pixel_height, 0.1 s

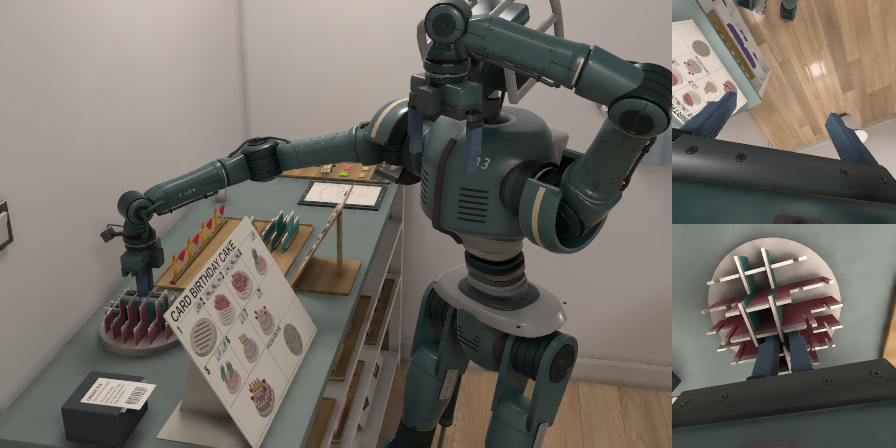R -421 917 1633, 1 100 -1, 20 1 98, 14. L 162 461 1260, 0 100 0, 62 0 -79, 110. Base. Camera 1001, 0 42 91, 100 1 0

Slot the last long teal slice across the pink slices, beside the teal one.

R146294086500500500499 L441154540 B500500500
